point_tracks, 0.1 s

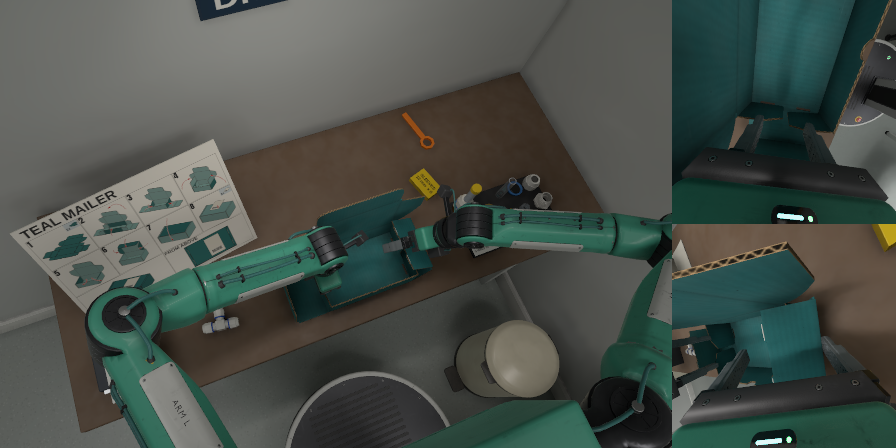R 166 47 1136, -54 20 82, 81 -14 57, 107. L -37 121 1107, -8 34 94, 36 88 -29, 59. Base. Camera 1163, 8 -34 -94
0: (441.7, 233.4, 1.038)
1: (385.1, 247.3, 1.100)
2: (424.2, 238.7, 1.172)
10: (321.6, 261.4, 0.995)
11: (325.1, 291.2, 1.096)
12: (312.9, 259.8, 1.119)
base: (0.000, 0.000, 0.000)

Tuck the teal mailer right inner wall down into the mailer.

0: (440.1, 238.7, 1.034)
1: (381.8, 244.9, 1.090)
2: (416.3, 238.5, 1.164)
10: (321.4, 262.9, 1.002)
11: (324.8, 292.7, 1.102)
12: (312.6, 261.3, 1.126)
